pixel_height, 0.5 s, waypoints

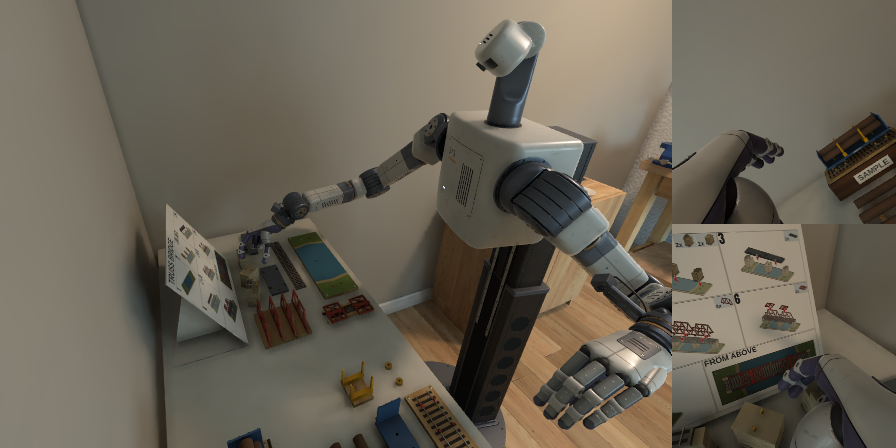R -268 692 954, -19 82 -55, -94 0 34, 66, tips 15 6 124, 24 87 125, 6 87 125, -10 41 66, -21 39 60. L 312 450 290, -52 82 -24, 74 58 34, 96, tips 15 12 123, 21 -106 124, 4 -106 125, -13 -107 122, -28 -104 102. Base. Camera 778, 0 51 86, 100 -1 0

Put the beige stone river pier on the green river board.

R252257082499501500499t500503500i500497500m500498500r500500500l500500500 L562402328 B500500500
